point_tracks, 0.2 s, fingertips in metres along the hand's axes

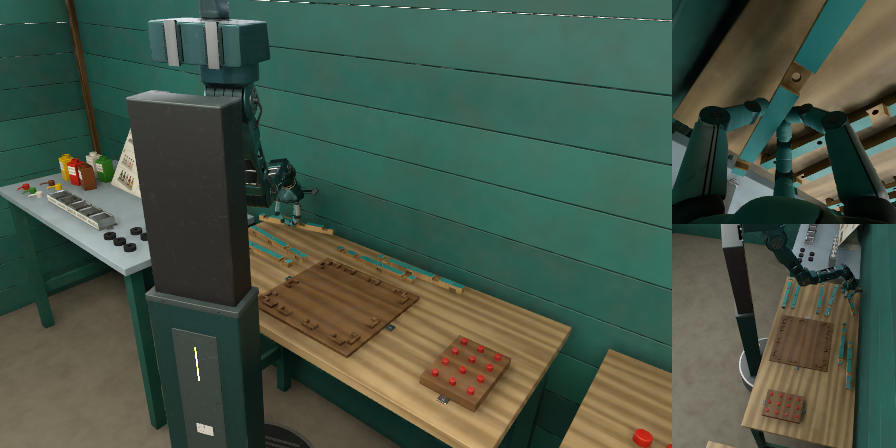R -167 -6 1849, -2 90 43, -38 39 -84, 14, tips 0 -28 153, 8 4 149, -8 5 147. Base. Camera 836, 2 -90 -43
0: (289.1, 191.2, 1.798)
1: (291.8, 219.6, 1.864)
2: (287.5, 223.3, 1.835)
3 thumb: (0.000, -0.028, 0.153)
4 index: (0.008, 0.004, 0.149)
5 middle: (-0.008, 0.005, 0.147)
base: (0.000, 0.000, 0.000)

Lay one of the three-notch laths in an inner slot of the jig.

0: (292.3, 187.7, 1.759)
1: (294.2, 217.8, 1.818)
2: (291.1, 219.7, 1.802)
3 thumb: (0.000, -0.003, 0.141)
4 index: (-0.003, -0.008, 0.140)
5 middle: (-0.001, -0.003, 0.142)
